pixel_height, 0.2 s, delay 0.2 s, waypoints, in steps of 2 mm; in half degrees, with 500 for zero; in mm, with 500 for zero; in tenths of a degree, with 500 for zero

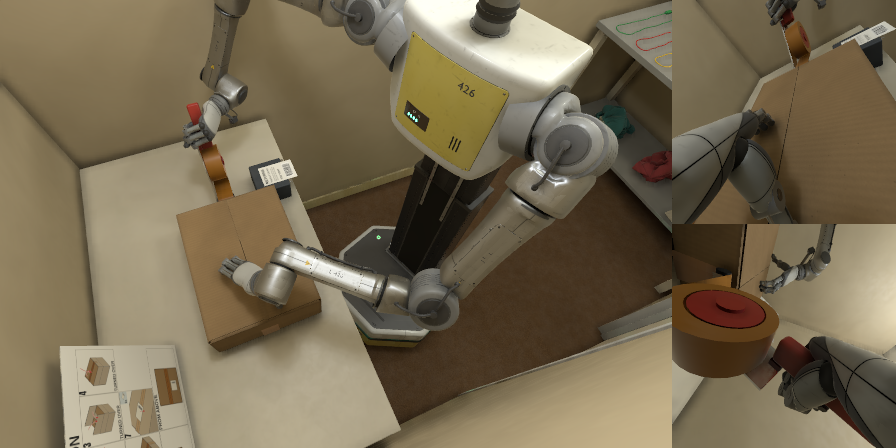R -435 865 755, -88 21 -42, 37 -25 -89, 0, tips 23 67 113, 22 44 80, 6 38 77, -10 33 73. L -195 1000 368, 0 100 -1, 82 0 -58, 104, tips 6 40 114, 25 -142 112, 6 -144 112, -12 -143 108. Base. Camera 1886, 2 87 49, 100 -2 0

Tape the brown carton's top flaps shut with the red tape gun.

R177138523496501497500t505521481i500502479m499508479r498511478 L256286439501501499499t500498502i500500499m501504503r500500501 B500500500
